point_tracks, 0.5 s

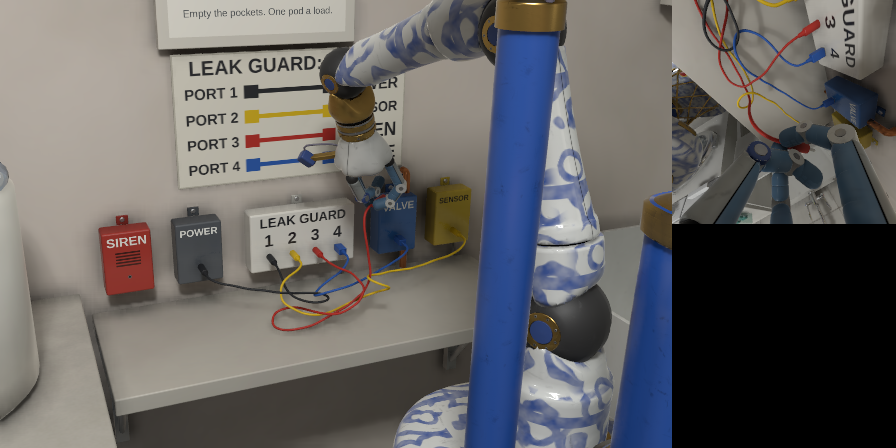R 64 -26 1282, 20 78 60, 54 -60 59, 14, tips 0 29 103, 7 -1 130, -9 -1 129. Camera 613, 1 -94 -35
0: (360.2, 147.0, 1.210)
1: (368.2, 213.6, 1.272)
2: (378.6, 201.7, 1.292)
3: (0.000, 0.029, 0.103)
4: (0.007, -0.001, 0.130)
5: (-0.009, -0.001, 0.129)

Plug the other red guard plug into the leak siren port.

0: (284.4, 140.3, 1.169)
1: (289.4, 209.0, 1.233)
2: (293.5, 196.5, 1.258)
3: (0.000, 0.029, 0.102)
4: (-0.007, -0.002, 0.119)
5: (0.008, 0.000, 0.118)
